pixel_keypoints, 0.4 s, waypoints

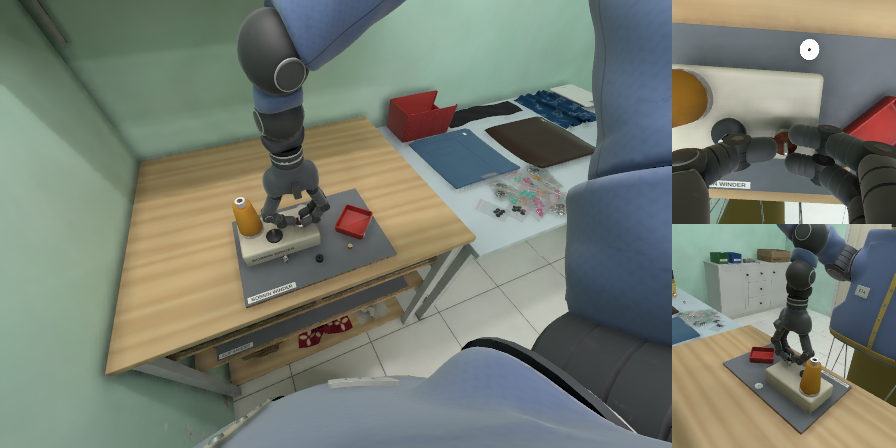R -89 -8 600, 0 63 78, 93 -29 23, 8, tips 0 -18 159, 15 14 162, -15 12 161. Camera 546, 0 -63 -78

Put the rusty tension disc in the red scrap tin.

R453423458457485466465481463t500503498i500495497m500496497
